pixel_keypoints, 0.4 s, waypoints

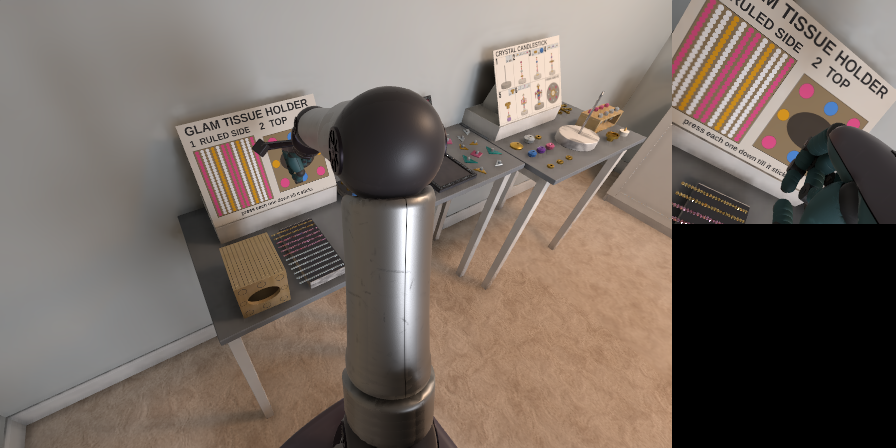R -104 -117 833, -3 66 75, -40 -70 60, 0, tips 17 36 106, 18 58 107, 6 43 74, -10 40 66, -22 39 60. Base. Camera 786, 0 -71 -71

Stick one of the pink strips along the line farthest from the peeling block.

R459423591t500500500i499500500m500500499r500500499l500500499 B500500500
